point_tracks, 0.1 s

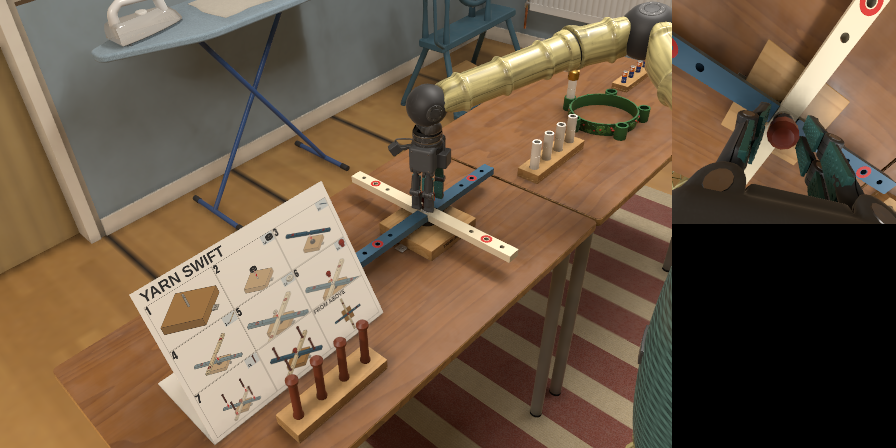R 209 -62 1458, 9 79 61, 48 -57 66, 45. Base. Camera 959, -9 -79 -61
0: (426.5, 150.4, 1.384)
1: (421.2, 203.5, 1.436)
2: (432.3, 187.8, 1.479)
base: (0.000, 0.000, 0.000)

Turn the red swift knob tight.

0: (426.6, 150.2, 1.384)
1: (426.8, 198.6, 1.447)
2: (427.0, 192.1, 1.467)
